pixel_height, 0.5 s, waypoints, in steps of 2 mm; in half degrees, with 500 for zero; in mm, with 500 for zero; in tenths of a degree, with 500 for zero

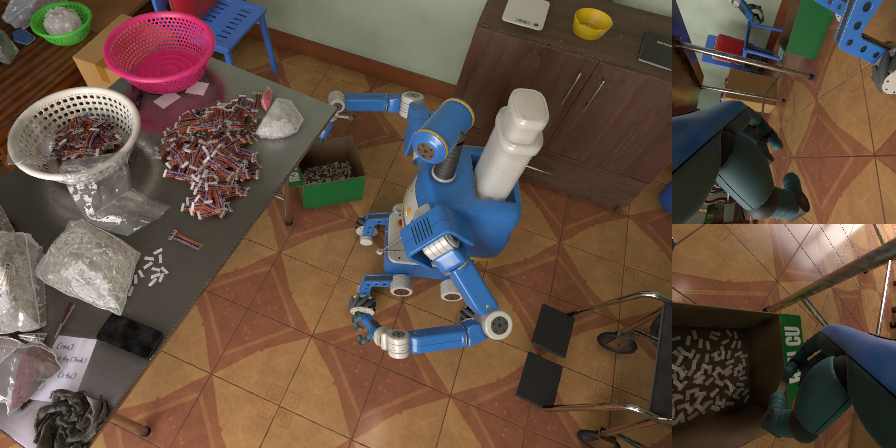R 13 1595 1467, 1 92 39, -59 32 -74, 12, tips 17 27 107, 17 64 109, 7 45 64. L 134 1585 542, -54 84 -5, 30 14 -94, 20, tips 17 -22 106, 17 -72 108, 6 -43 74. Base. Camera 1947, 4 85 53, 100 -4 0

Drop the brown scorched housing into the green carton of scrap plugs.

R322166071496500496488t500502498i501495498m500500500 L354330181500500500500t500500500i500500500m500500500 B500500500
